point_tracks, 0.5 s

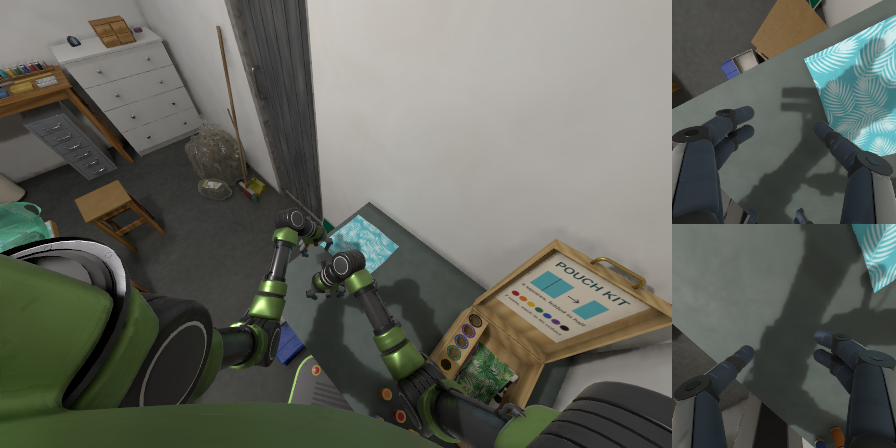R -33 251 821, 0 58 82, 97 -18 13, 65, tips 0 -42 145, 12 41 147, -12 40 146. L -79 105 925, 0 57 82, 97 -18 13, 65, tips 0 41 146, 12 -40 147, -12 -41 147. Base. Camera 906, 0 -58 -82
0: (324.4, 281.1, 0.723)
1: (313.8, 296.2, 0.816)
2: (337.3, 290.9, 0.827)
3: (0.000, -0.042, 0.145)
4: (0.012, 0.041, 0.147)
5: (-0.012, 0.040, 0.146)
10: (313.0, 233.0, 0.827)
11: (325.7, 247.0, 0.931)
12: (304.8, 251.2, 0.919)
13: (0.000, 0.041, 0.146)
14: (0.012, -0.040, 0.147)
15: (-0.012, -0.041, 0.147)
base: (0.000, 0.000, 0.000)

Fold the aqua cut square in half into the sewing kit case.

0: (341.3, 267.7, 0.754)
1: (329.5, 285.0, 0.844)
2: (351.3, 277.8, 0.860)
5: (-0.012, 0.041, 0.146)
10: (321.5, 225.5, 0.851)
11: (332.7, 239.2, 0.957)
12: (312.9, 245.0, 0.941)
13: (0.000, 0.042, 0.146)
14: (0.012, -0.040, 0.146)
base: (0.000, 0.000, 0.001)
